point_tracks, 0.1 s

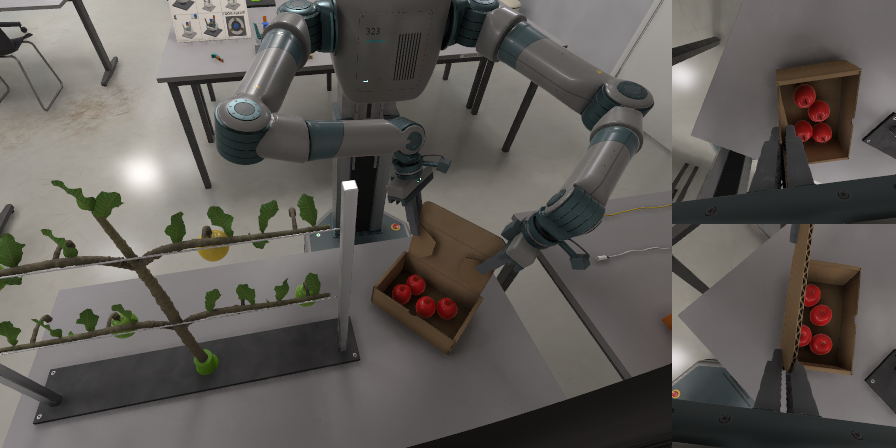R 209 12 919, 24 78 57, -64 57 -51, 7. L 352 101 842, -26 48 84, -63 58 -52, 7. Camera 887, 1 -66 -75
0: (410.5, 188.7, 0.850)
1: (418.5, 224.7, 0.925)
2: (413.1, 230.6, 0.912)
10: (518.4, 244.1, 0.741)
11: (481.1, 269.3, 0.835)
12: (485.7, 262.1, 0.849)

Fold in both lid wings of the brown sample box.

0: (401.2, 188.1, 0.846)
1: (412.8, 220.8, 0.930)
2: (401.5, 233.5, 0.901)
10: (525.3, 252.4, 0.722)
11: (483.1, 280.9, 0.809)
12: (493.7, 265.1, 0.838)
